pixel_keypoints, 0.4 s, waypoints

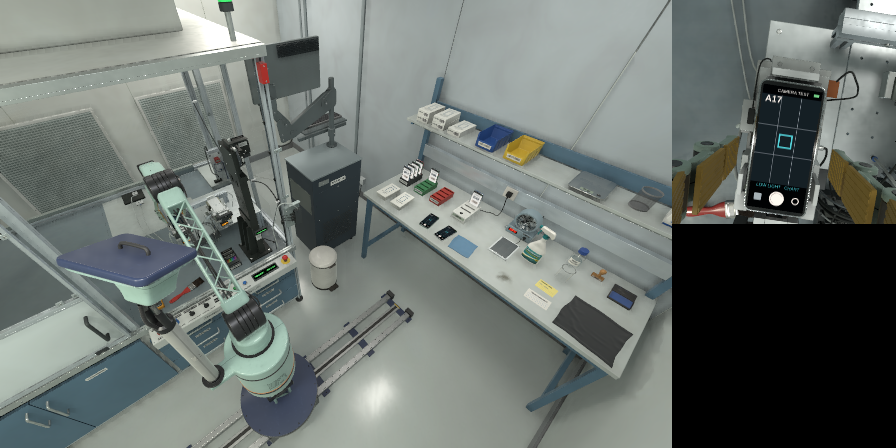R -1017 -52 1758, 0 72 70, 78 -44 45, 100. Base. Camera 1450, 0 -71 -70

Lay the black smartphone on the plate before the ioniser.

R332469510330496510349484509
